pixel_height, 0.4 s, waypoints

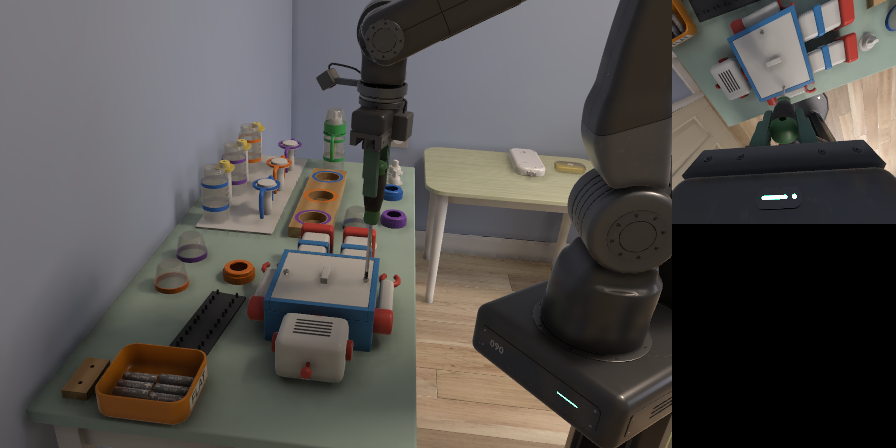R 73 334 810, 0 100 0, 40 0 92, 31. Base. Camera 585, 2 45 89, 100 -4 0

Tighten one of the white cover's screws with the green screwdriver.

R373187245500594500490 B500500500
